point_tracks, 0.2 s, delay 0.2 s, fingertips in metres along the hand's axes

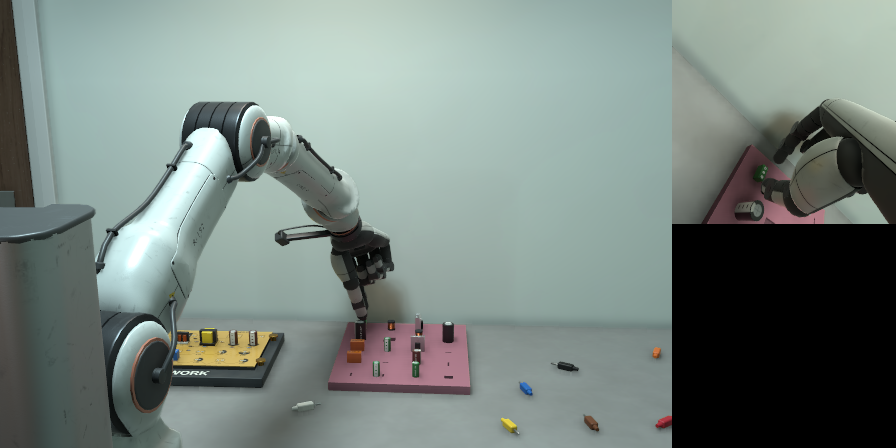R 60 162 1618, 29 93 22, 12 -26 96, 10, tips 30 43 177, 30 90 178, 8 57 91, -14 53 83, -30 54 77. Base. Camera 593, -3 -97 -23
0: (347.8, 248.4, 1.592)
1: (364.1, 306.3, 1.604)
2: (365.4, 301.1, 1.632)
3 thumb: (0.030, 0.043, 0.177)
4 index: (0.030, 0.090, 0.178)
5 middle: (0.008, 0.057, 0.091)
6 ring: (-0.014, 0.053, 0.083)
7 little: (-0.030, 0.054, 0.077)
base: (0.000, 0.000, 0.000)

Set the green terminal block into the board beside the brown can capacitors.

0: (347.7, 250.0, 1.592)
1: (364.1, 307.7, 1.605)
2: (365.3, 302.8, 1.631)
3 thumb: (0.030, 0.047, 0.177)
4 index: (0.030, 0.095, 0.178)
5 middle: (0.008, 0.058, 0.091)
6 ring: (-0.014, 0.054, 0.083)
7 little: (-0.029, 0.053, 0.078)
